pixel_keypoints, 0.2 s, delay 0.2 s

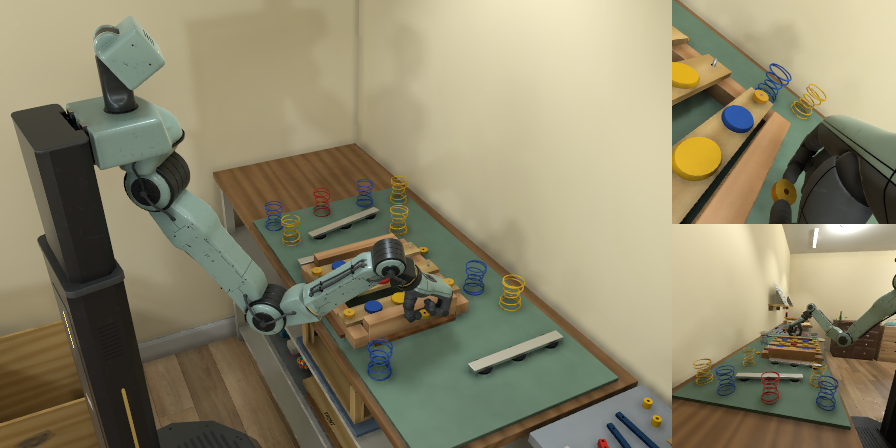R 222 232 1608, 1 85 53, 90 -24 36, 10, tips 23 35 129, 24 75 131, 8 52 82, -13 48 73. Camera 1112, -1 -85 -52

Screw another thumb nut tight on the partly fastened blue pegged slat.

R589530524583591523589587522t500504498i501493497m500501495r500501496
